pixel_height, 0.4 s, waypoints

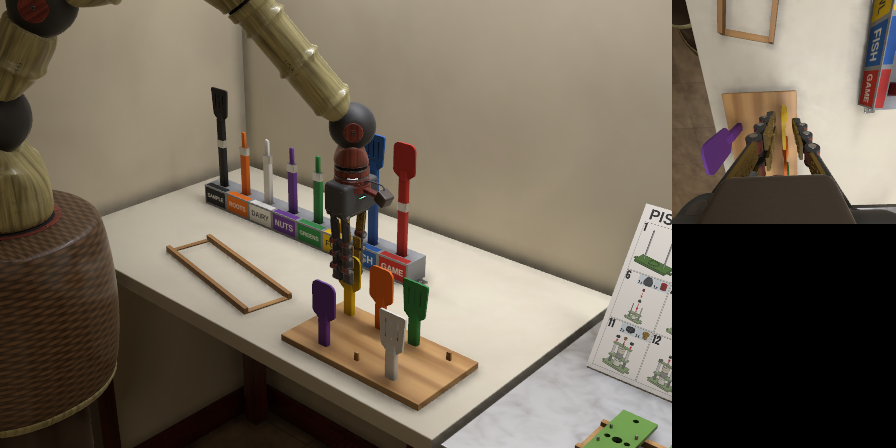R 26 776 1503, -1 100 0, 68 0 73, 26. Base. Camera 889, 0 42 91, 100 0 0

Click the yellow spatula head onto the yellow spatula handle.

R349269108500500500500 B500500500
